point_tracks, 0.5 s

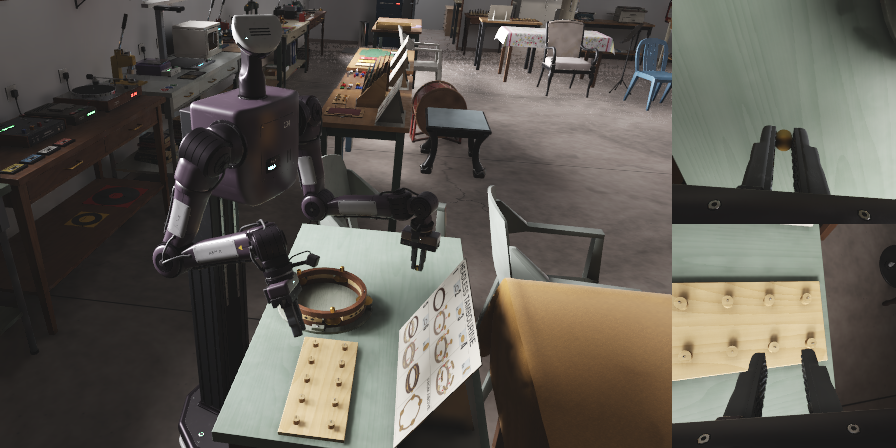R -86 240 1245, 31 94 10, -13 15 -98, 28. L 253 130 1684, -3 89 45, -90 -22 37, 13. Base. Camera 973, 3 -89 -45
0: (280.7, 278.7, 1.233)
1: (299.7, 324.0, 1.268)
2: (295.5, 331.1, 1.222)
10: (420.3, 230.5, 1.629)
11: (411.3, 263.4, 1.690)
12: (421.5, 266.0, 1.678)
base: (0.000, 0.000, 0.000)

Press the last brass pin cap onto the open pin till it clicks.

0: (280.7, 278.8, 1.233)
1: (299.7, 324.2, 1.268)
2: (295.6, 331.2, 1.221)
10: (387.0, 239.0, 1.575)
11: (380.8, 273.0, 1.634)
12: (386.8, 275.0, 1.625)
